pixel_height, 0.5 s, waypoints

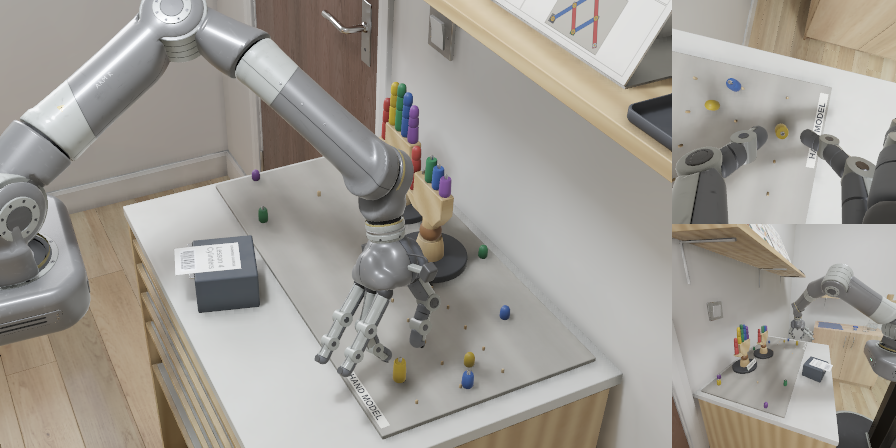R 101 1039 1112, 14 94 -32, -83 -7 -56, 40, tips 0 -32 176, 30 123 158, 0 31 178, -30 125 157. Base. Camera 1127, 0 59 81, 100 0 0

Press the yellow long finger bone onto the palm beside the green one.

R398357053500500500492t500504500i500502499m500496500r500500500 B500500500
